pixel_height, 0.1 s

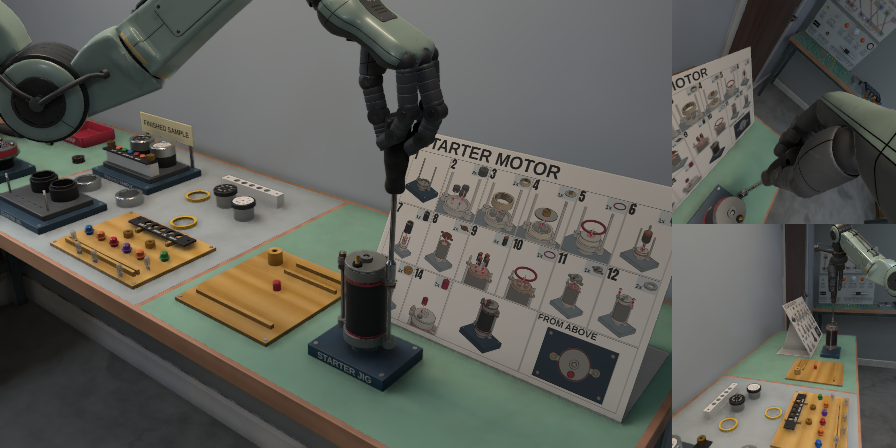R 66 250 790, 1 100 1, 83 0 -56, 20, tips 18 46 149, 28 81 152, 5 88 151, -16 63 143. Base. Camera 580, 0 42 91, 100 1 0

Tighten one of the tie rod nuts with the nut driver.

R397130330499537501485t501511497i500496499m500493498r500499500 B500500500
